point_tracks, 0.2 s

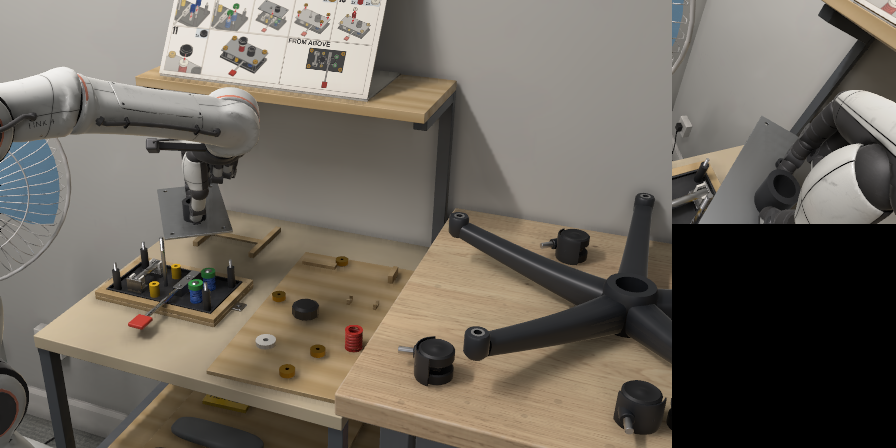R -258 -36 1477, -18 78 60, -25 -62 74, 20, tips 21 38 176, 22 95 178, 9 64 89, -15 61 79, -31 60 72. Base. Camera 785, 1 -90 -44
0: (197.9, 147.9, 1.406)
1: (194.1, 210.0, 1.462)
2: (191.5, 196.6, 1.492)
3: (0.021, 0.038, 0.176)
4: (0.022, 0.095, 0.178)
5: (0.009, 0.064, 0.089)
6: (-0.015, 0.061, 0.079)
7: (-0.031, 0.060, 0.072)
base: (0.000, 0.000, 0.000)

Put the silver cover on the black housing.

0: (200.3, 148.6, 1.400)
1: (193.9, 209.0, 1.460)
2: (190.1, 200.8, 1.477)
3: (0.023, 0.071, 0.165)
4: (0.027, 0.062, 0.166)
6: (-0.015, 0.062, 0.079)
